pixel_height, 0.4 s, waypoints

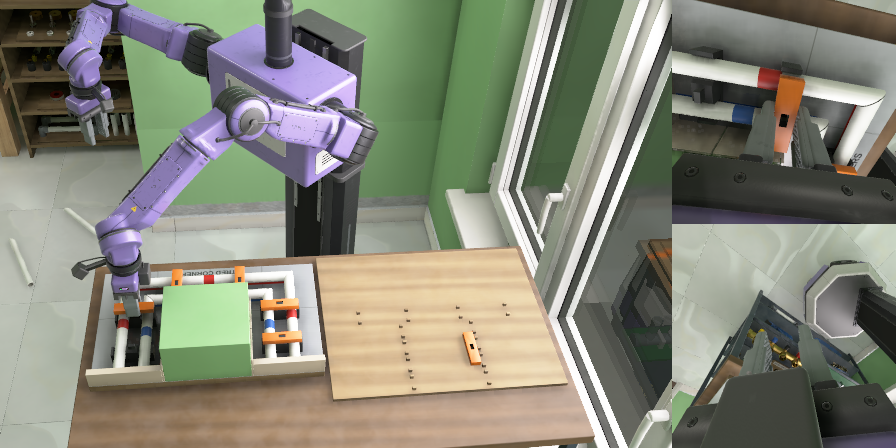R -530 1146 1487, 0 100 1, 59 -1 81, 31. L -377 1266 1057, 0 100 0, -11 0 99, 21. Base. Camera 1349, 3 69 72, 100 -4 0

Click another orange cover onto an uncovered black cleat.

R096134202 L134310066500502500479 B500500500
